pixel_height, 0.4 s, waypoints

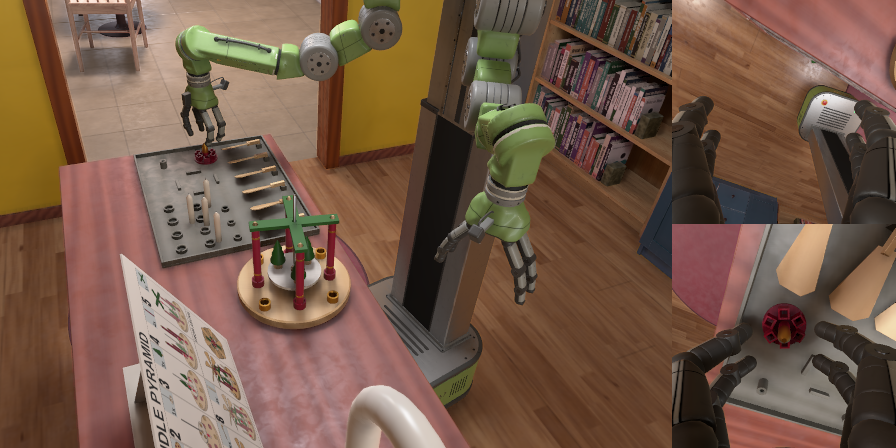R -325 797 1419, 0 100 1, 74 0 -67, 57, tips 18 -37 147, 18 37 146, -18 37 147, -18 -37 147. L 275 642 725, 0 100 -1, -76 0 64, 126, tips 18 74 147, 18 -74 147, -18 -74 147, -18 74 147. Base. Camera 879, 3 61 79, 100 -4 0

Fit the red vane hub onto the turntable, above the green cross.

R204146043500500500501t500499500i500500500m500501500r500500500 L483269237 B500500500
